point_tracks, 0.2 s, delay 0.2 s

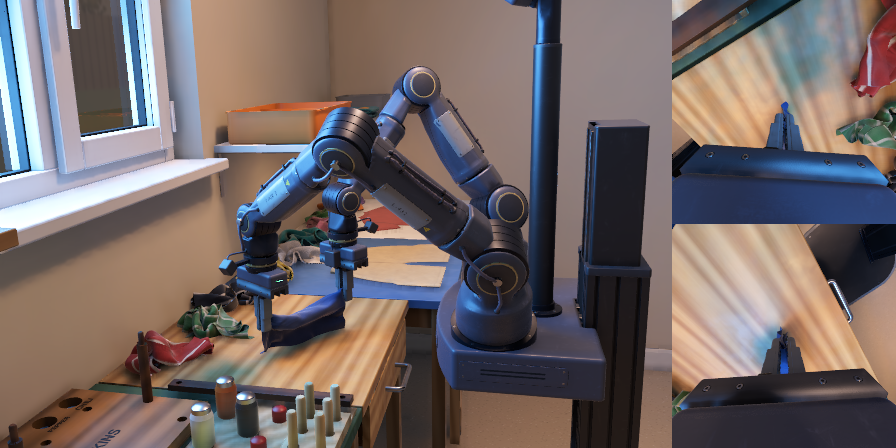R 20 162 1518, 4 97 23, 70 14 -70, 9. L -148 206 1358, 2 97 23, -70 -15 70, 3. Base. Camera 1353, -4 -97 -23
0: (342.1, 243.1, 1.491)
1: (339.5, 292.3, 1.528)
2: (348.4, 295.0, 1.508)
10: (260.4, 267.6, 1.330)
11: (259.5, 322.0, 1.366)
12: (266.5, 325.0, 1.350)
base: (0.000, 0.000, 0.000)

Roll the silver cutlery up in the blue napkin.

0: (352.5, 240.5, 1.499)
1: (350.9, 289.4, 1.537)
2: (357.7, 292.3, 1.515)
10: (263.0, 260.6, 1.369)
11: (261.1, 313.3, 1.407)
12: (266.5, 316.9, 1.388)
